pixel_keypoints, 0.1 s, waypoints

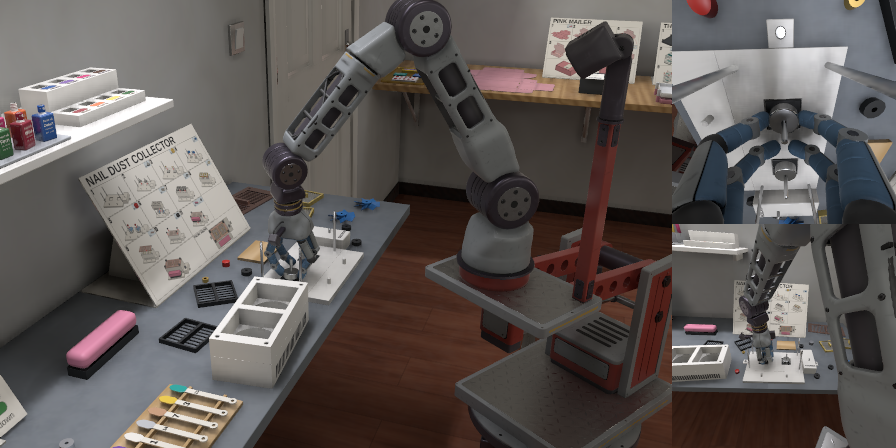R -92 93 1573, 5 84 55, -94 -15 30, 28, tips 18 -22 147, 18 22 147, -18 12 144, -18 -12 144. Base. Camera 1530, 0 -92 -40

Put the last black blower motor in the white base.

R452495500469565499447559501t500499500i500501500m500501500r500499500 B499500500
